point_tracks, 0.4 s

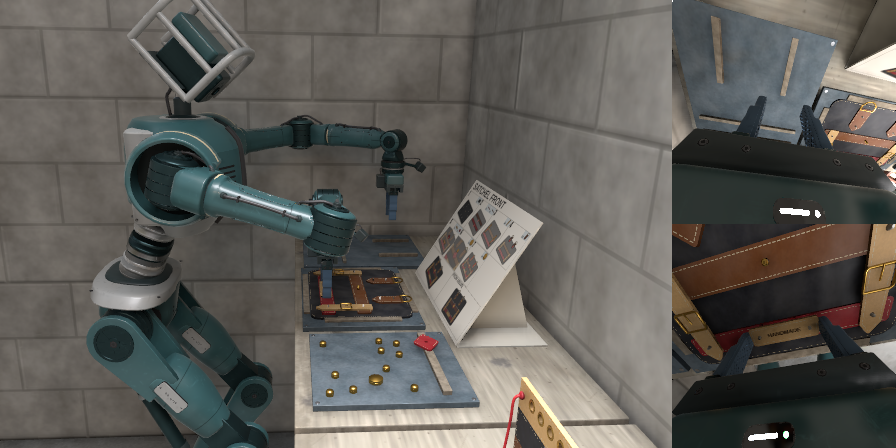R -25 149 1387, -2 96 27, 7 27 -96, 91. L 158 -30 1640, -2 96 26, 6 26 -96, 48. Base. Camera 539, 2 -96 -27
0: (325.6, 237.0, 1.355)
1: (323.6, 275.9, 1.440)
2: (326.0, 292.9, 1.334)
10: (391.6, 171.3, 1.608)
11: (391.7, 215.4, 1.607)
12: (388.1, 209.6, 1.673)
base: (0.000, 0.000, 0.000)

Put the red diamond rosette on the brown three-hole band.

0: (325.6, 237.4, 1.355)
1: (323.4, 275.4, 1.447)
2: (326.1, 294.4, 1.328)
10: (391.7, 171.3, 1.608)
11: (391.7, 215.5, 1.607)
12: (388.2, 209.6, 1.673)
